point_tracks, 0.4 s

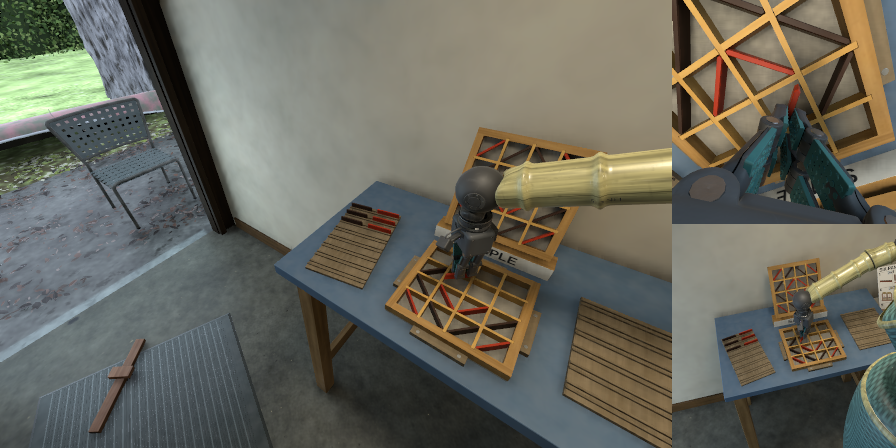R 307 107 703, 16 75 65, -12 -64 76, 5. Base. Camera 609, -4 -77 -64
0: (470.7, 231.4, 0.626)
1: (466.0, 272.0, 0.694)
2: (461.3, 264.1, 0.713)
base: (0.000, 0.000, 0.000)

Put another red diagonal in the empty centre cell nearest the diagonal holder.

0: (469.0, 233.4, 0.628)
1: (464.0, 272.8, 0.699)
2: (460.3, 266.5, 0.714)
